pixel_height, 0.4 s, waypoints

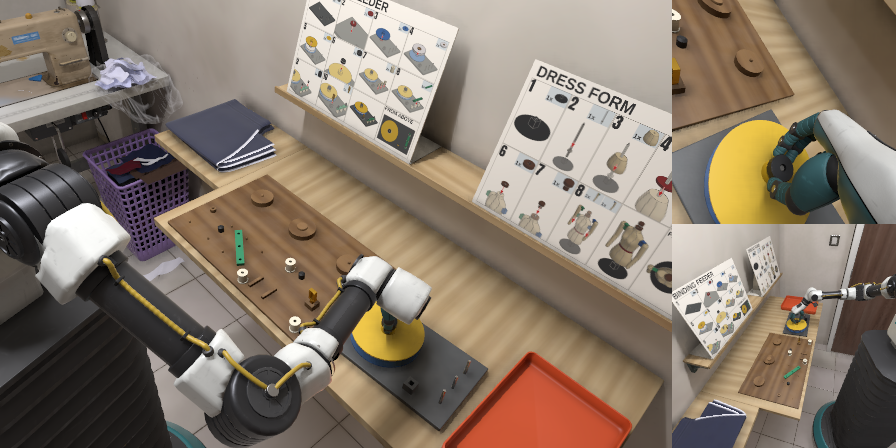R 172 847 678, 0 100 0, 23 0 97, 22, tips 15 29 124, 24 66 125, 6 67 125, -10 42 57, -22 42 52. Base. Camera 919, 5 66 75, 100 -8 0

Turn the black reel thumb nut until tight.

R388320073500573499485t500522493i498489497m500490496r500501499l500500500 B500500500
